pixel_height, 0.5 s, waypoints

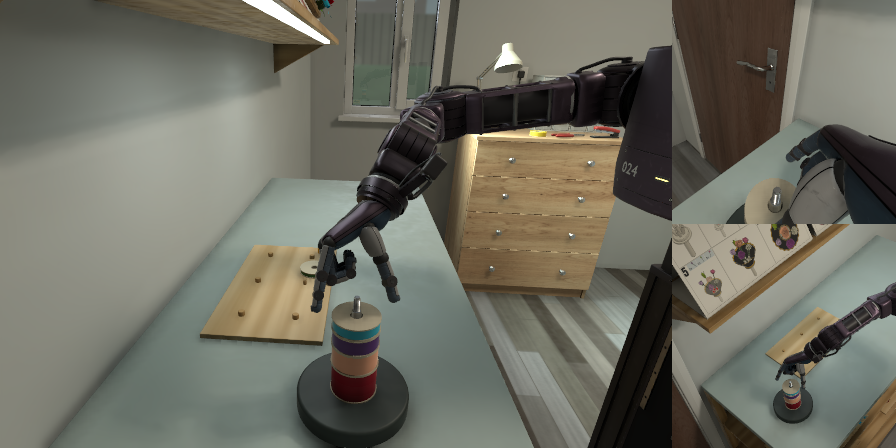R 28 246 391, 14 84 -53, -97 0 -25, 55, tips 12 -7 104, 12 85 105, 5 37 57, -9 35 49, -19 34 45. Base. Camera 397, 1 37 93, 100 -2 0

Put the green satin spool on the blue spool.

R340254163500523500498t500501500i500499500m500499504r500499505l500499503 B500500500
